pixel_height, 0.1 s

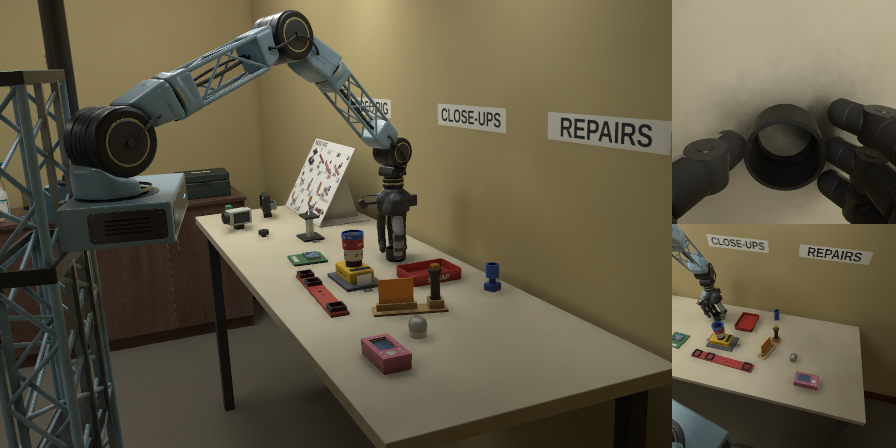R 141 528 1869, 0 100 0, -9 0 100, 56, tips 0 -40 176, 30 39 178, 0 39 178, -30 39 178. Base. Camera 564, -1 23 97, 100 6 0

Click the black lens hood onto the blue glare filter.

R395247037500500500484t500502500i500495500m500498500r500495500 B500500500
